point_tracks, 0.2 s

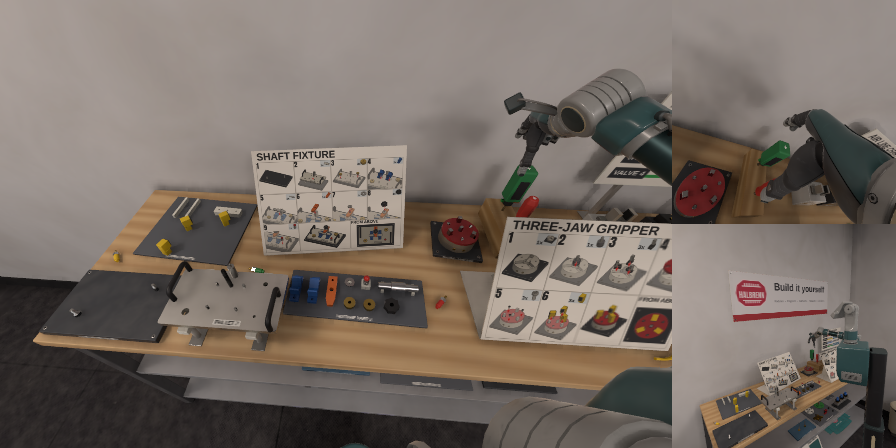R 423 -164 616, 10 52 85, 33 -82 46, 96, tips 15 -12 123, 24 106 124, 6 106 126, -10 40 66, -22 39 60. Base. Head -20 47. Camera 664, 0 -68 -73
0: (553.0, 103.4, 0.514)
1: (521.4, 169.4, 0.589)
2: (522.4, 133.4, 0.643)
3: (0.015, -0.012, 0.123)
4: (0.024, 0.106, 0.124)
5: (0.006, 0.106, 0.126)
6: (-0.010, 0.040, 0.066)
7: (-0.022, 0.039, 0.060)
base: (0.000, 0.000, 0.000)
head: (-0.348, 0.820)

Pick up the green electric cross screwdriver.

0: (552.2, 103.1, 0.514)
1: (520.9, 169.1, 0.589)
2: (521.8, 133.1, 0.643)
4: (0.024, 0.105, 0.124)
6: (-0.010, 0.040, 0.065)
7: (-0.021, 0.039, 0.060)
base: (-0.015, -0.035, -0.016)
